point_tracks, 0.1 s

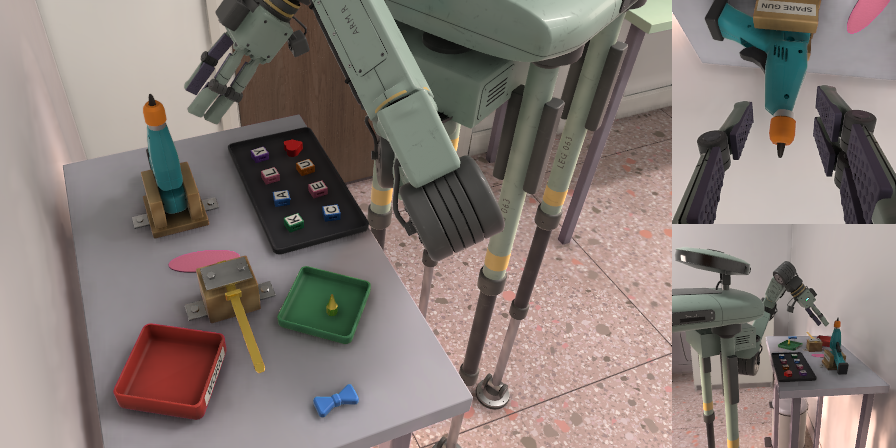R -178 -174 875, -63 68 37, 39 69 -61, 49. Base. Camera 1696, 1 -72 -69
0: (254.9, 21.7, 0.832)
1: (195.2, 78.5, 0.896)
2: (209.2, 108.0, 0.855)
base: (0.000, 0.000, 0.000)

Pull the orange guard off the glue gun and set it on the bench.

0: (242.9, 12.8, 0.811)
1: (192.0, 73.9, 0.887)
2: (199.8, 102.4, 0.841)
